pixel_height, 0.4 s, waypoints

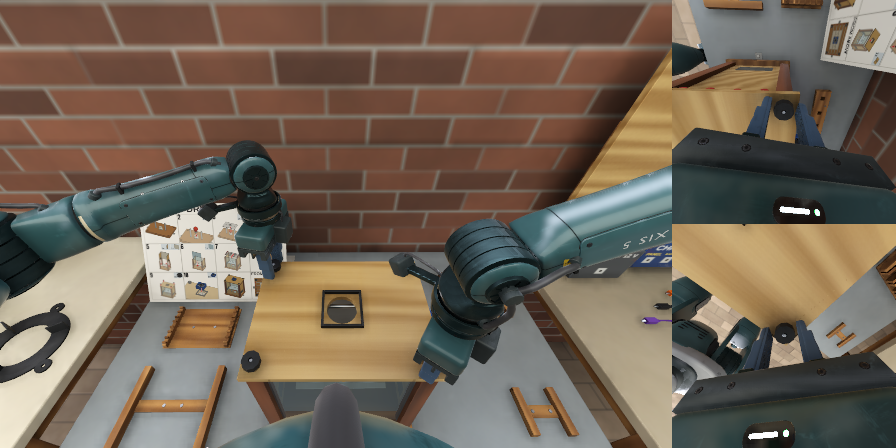R 139 392 166, 0 100 0, 59 0 81, 35. L -122 392 345, 0 100 0, 20 0 98, 34. Base. Head 0 40. Camera 710, 0 64 77, 100 0 0

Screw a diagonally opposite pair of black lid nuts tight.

R433359318500538500482 L272263318500538500483 B500500500 E500500
